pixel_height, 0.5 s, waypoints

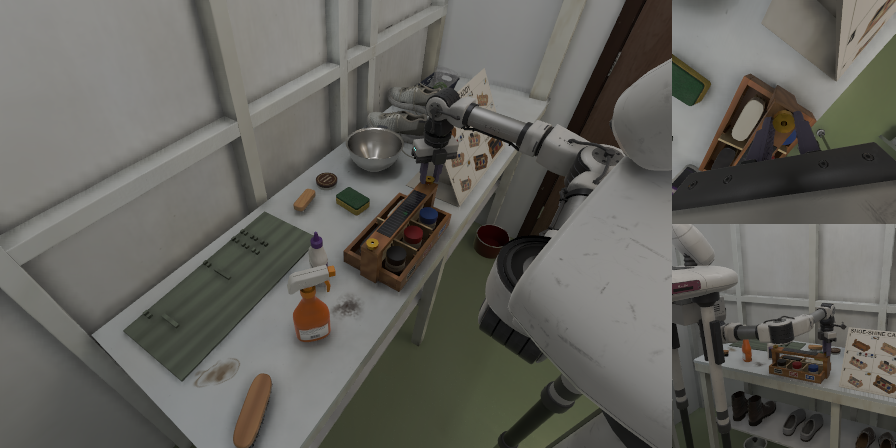R 250 655 844, 0 100 0, 99 0 17, 28. Base. Camera 795, -2 70 71, 100 3 0

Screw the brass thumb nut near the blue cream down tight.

R428177139501626500472 B500500500
